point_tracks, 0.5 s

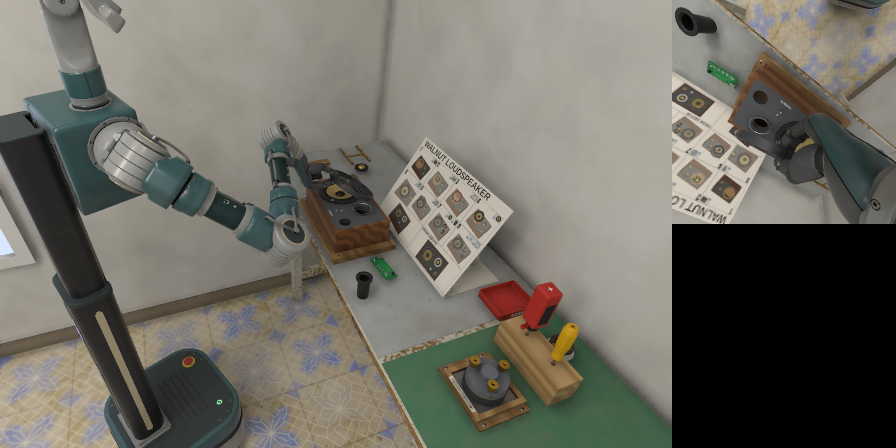R -5 -140 1292, 92 -1 40, -23 80 55, 0, tips 16 39 123, 24 52 124, 7 53 124, -10 43 56, -22 42 51. Base. Camera 898, 3 -79 -62
0: (294.6, 174.1, 1.244)
1: (334.1, 172.6, 1.286)
2: (332.6, 178.5, 1.297)
3: (0.016, 0.039, 0.123)
4: (0.024, 0.052, 0.124)
5: (0.007, 0.053, 0.124)
6: (-0.010, 0.043, 0.056)
7: (-0.022, 0.042, 0.051)
base: (0.000, 0.000, 0.000)

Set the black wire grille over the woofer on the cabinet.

0: (292.2, 159.7, 1.306)
1: (330.0, 158.8, 1.349)
2: (328.5, 164.5, 1.359)
3: (0.018, 0.055, 0.117)
4: (0.021, 0.044, 0.121)
5: (0.006, 0.047, 0.122)
6: (-0.011, 0.042, 0.056)
7: (-0.021, 0.042, 0.051)
